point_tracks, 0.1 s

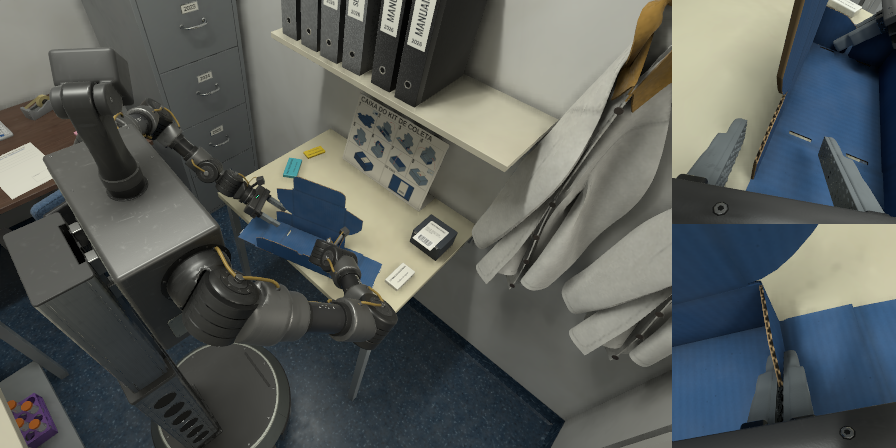R 8 104 1359, 22 8 97, 91 36 -23, 2. L -204 -29 1415, 78 53 33, -23 73 -64, 66. Base. Camera 1138, 5 -64 -77
0: (329.5, 252.9, 1.242)
1: (334.5, 251.7, 1.362)
2: (340.4, 254.1, 1.356)
10: (250.4, 196.7, 1.376)
11: (274.8, 223.7, 1.387)
12: (282.4, 206.6, 1.442)
base: (0.000, 0.000, 0.000)

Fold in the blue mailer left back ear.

0: (329.8, 253.5, 1.245)
1: (335.0, 252.5, 1.364)
2: (340.3, 254.7, 1.359)
10: (252.9, 199.4, 1.367)
11: (276.6, 226.8, 1.395)
12: (282.2, 209.2, 1.450)
